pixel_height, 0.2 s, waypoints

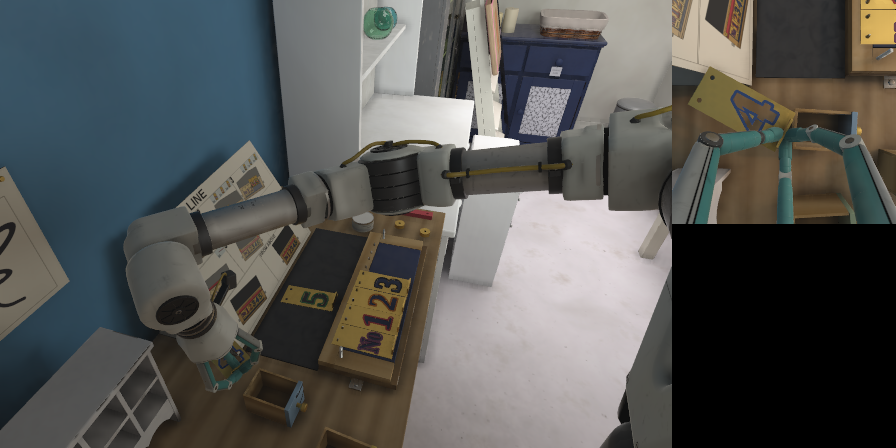R -177 625 419, 8 96 27, 69 14 -71, 0, tips 0 -7 199, 4 4 199, -4 4 199. Base. Camera 716, -1 60 80, 100 2 0

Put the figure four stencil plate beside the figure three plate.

R274344092500491499517t500517493i481488490m519487490
